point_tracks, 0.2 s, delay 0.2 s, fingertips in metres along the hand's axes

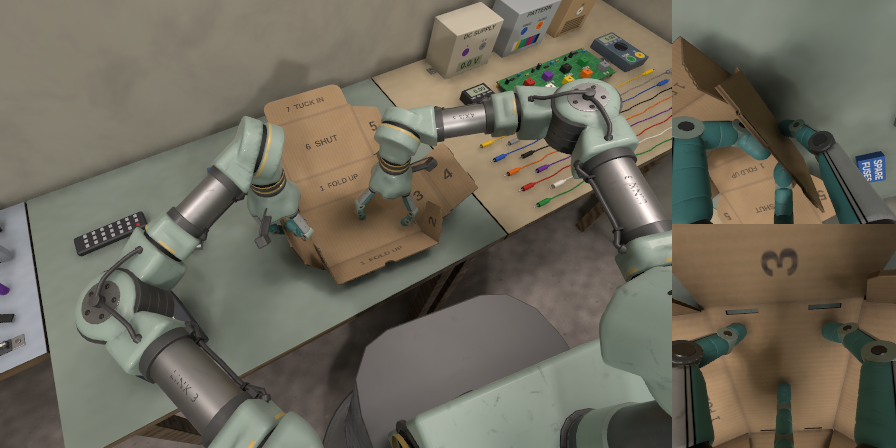R 112 -37 898, -1 53 85, -16 83 -53, 90, tips 0 -52 146, 45 26 147, -48 28 147. L -103 8 780, 5 50 87, -91 38 -16, 11, tips 0 2 148, 17 -10 108, -16 -10 108. Base. Camera 763, 1 -52 -85
0: (391.1, 173.1, 0.796)
1: (386.6, 187.8, 0.927)
2: (381.8, 227.3, 0.869)
3 thumb: (0.000, -0.052, 0.146)
4 index: (0.045, 0.026, 0.147)
5 middle: (-0.048, 0.028, 0.147)
10: (271.2, 192.6, 0.676)
11: (275.5, 229.8, 0.777)
12: (290.1, 223.8, 0.782)
13 thumb: (0.000, 0.002, 0.148)
14 index: (0.017, -0.010, 0.108)
15 middle: (-0.016, -0.010, 0.108)
base: (0.000, 0.000, 0.000)

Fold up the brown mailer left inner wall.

0: (390.8, 176.9, 0.804)
1: (386.6, 190.0, 0.936)
2: (381.9, 230.0, 0.878)
3 thumb: (0.000, -0.053, 0.146)
4 index: (0.045, 0.025, 0.147)
10: (275.1, 189.6, 0.674)
11: (276.6, 228.0, 0.774)
12: (291.9, 222.0, 0.780)
13 thumb: (0.000, -0.003, 0.145)
14 index: (0.017, -0.009, 0.108)
15 middle: (-0.016, -0.010, 0.109)
